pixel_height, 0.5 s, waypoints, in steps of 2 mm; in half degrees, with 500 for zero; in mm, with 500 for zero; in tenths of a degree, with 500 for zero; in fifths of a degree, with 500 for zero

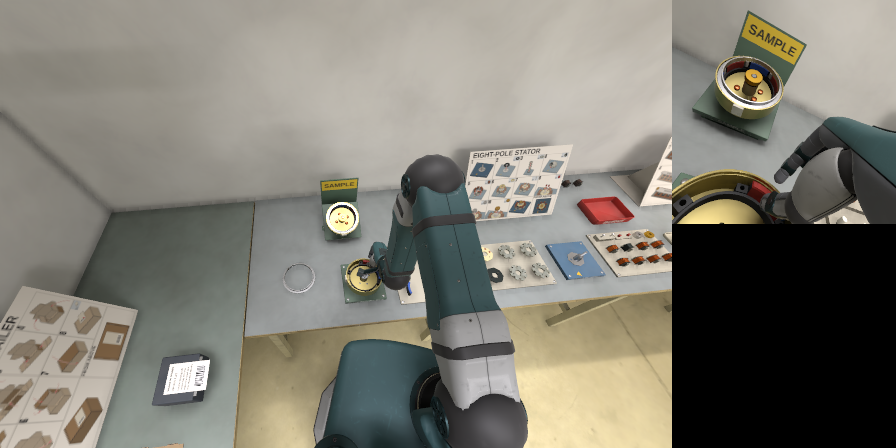R 124 876 457, -22 96 16, 17 -12 98, 7, tips 16 31 125, 15 62 126, 7 44 65. Base. Head 14 55. Camera 1758, 0 82 57, 100 0 0

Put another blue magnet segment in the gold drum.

R369259441500500500499t500500500i500501500m499500508 B500500500
